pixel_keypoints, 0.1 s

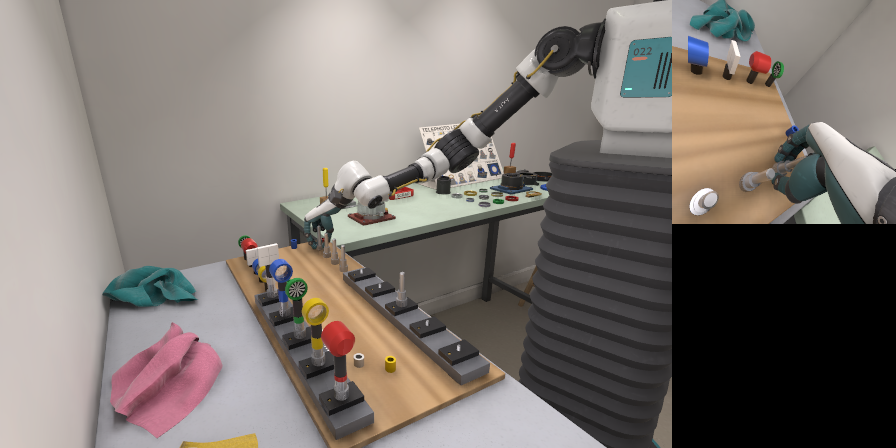R -48 58 1114, 4 94 33, -95 -7 32, 14, tips 15 31 124, 23 59 125, 6 61 125, -10 40 61, -21 40 55. Base. Camera 459, -4 -94 -34

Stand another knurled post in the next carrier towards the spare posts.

R479453491485514493479514489t500510497i499495498m500494497r500500498l500500498
